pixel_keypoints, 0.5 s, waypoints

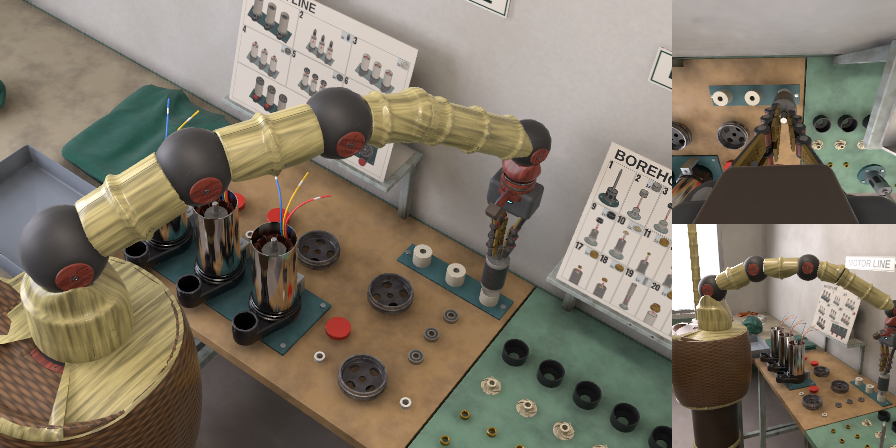R 328 44 1908, -4 68 73, 81 45 -37, 10. Base. Camera 1594, 4 -68 -73

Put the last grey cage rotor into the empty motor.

R670399455655464456664471458 B500500500
